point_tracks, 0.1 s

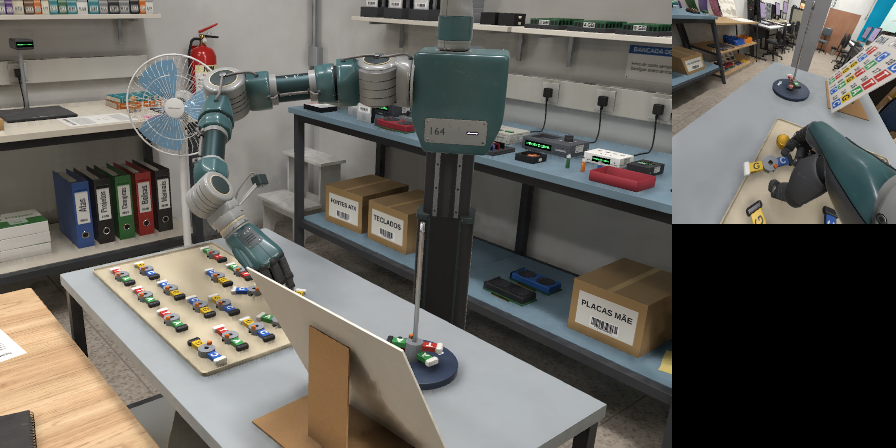R -108 117 1330, 31 78 54, 62 27 -74, 24, tips 15 20 125, 15 74 125, 6 44 74, -10 40 66, -22 39 59. Base. Camera 1457, 2 -94 -33
0: (257.8, 235.1, 1.265)
1: (274.2, 278.3, 1.346)
2: (286.5, 285.7, 1.314)
3: (0.015, 0.020, 0.125)
4: (0.015, 0.074, 0.125)
5: (0.006, 0.044, 0.074)
6: (-0.010, 0.040, 0.066)
7: (-0.022, 0.039, 0.059)
base: (0.000, 0.000, 0.000)

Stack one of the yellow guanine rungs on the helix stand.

0: (269.7, 232.7, 1.266)
1: (277.1, 278.8, 1.344)
2: (292.4, 285.1, 1.317)
6: (-0.010, 0.040, 0.065)
7: (-0.021, 0.039, 0.059)
base: (0.000, 0.000, 0.001)
